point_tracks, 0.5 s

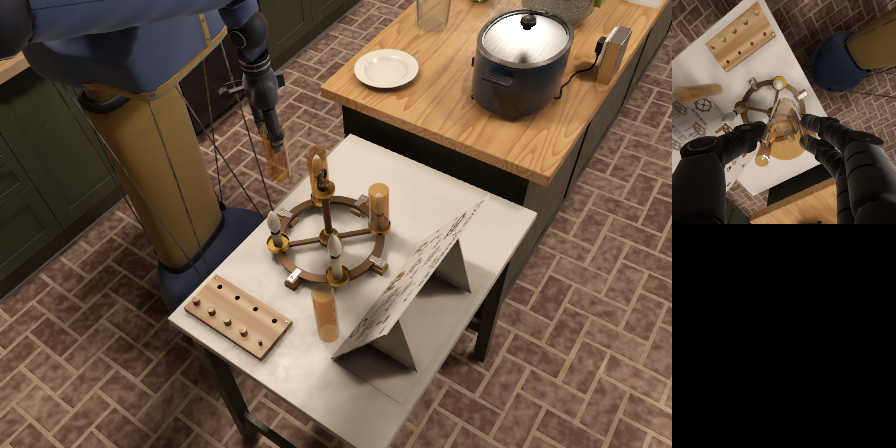R -142 -197 1321, 9 64 77, -32 -71 63, 43, tips 0 -33 176, 15 31 178, -15 33 178. Base. Camera 1255, -7 -64 -77
0: (261.0, 90.1, 1.229)
1: (274.6, 142.7, 1.301)
2: (267.4, 125.2, 1.341)
3: (0.000, -0.033, 0.176)
4: (0.015, 0.031, 0.178)
5: (-0.015, 0.033, 0.178)
base: (0.000, 0.000, 0.000)

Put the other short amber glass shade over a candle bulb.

0: (249.9, 125.7, 1.254)
1: (262.5, 173.3, 1.331)
2: (257.2, 159.5, 1.361)
3: (0.000, -0.023, 0.174)
4: (0.015, 0.024, 0.176)
5: (-0.015, 0.023, 0.176)
base: (0.000, 0.000, 0.001)
